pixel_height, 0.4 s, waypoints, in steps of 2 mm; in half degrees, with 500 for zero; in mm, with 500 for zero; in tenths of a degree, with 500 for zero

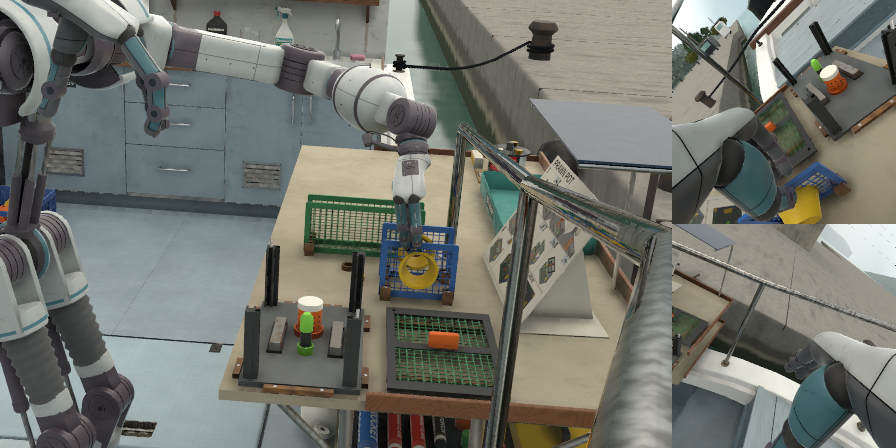R -264 242 1042, 0 100 0, 97 0 -25, 119, tips 21 -14 152, 30 130 154, 6 130 155. L 192 635 1747, 15 99 0, 5 -1 100, 16, tips 22 -40 153, 30 -76 155, 6 -77 154. Base. Camera 1659, 2 33 94, 100 -6 0

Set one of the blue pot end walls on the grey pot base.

R101110708 L407240507500500500488t500493499i500506499m500505500 B500500500
